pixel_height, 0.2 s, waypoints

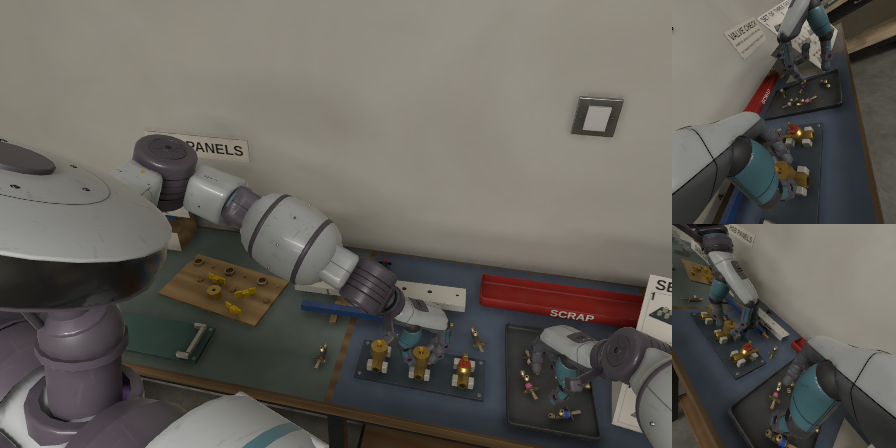R 371 857 655, -8 99 9, -19 -11 98, 28, tips 21 24 153, 22 91 155, 9 54 93. L 152 896 754, -1 100 2, -93 0 -36, 25, tips 23 -36 152, 34 -78 154, 9 -83 154. Base. Camera 954, -2 59 81, 100 3 0

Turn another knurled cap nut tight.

R545378098499502500499t500501500i500499500m500499499 L420353059498556500485t500479494i498511496m500510497 B500500500
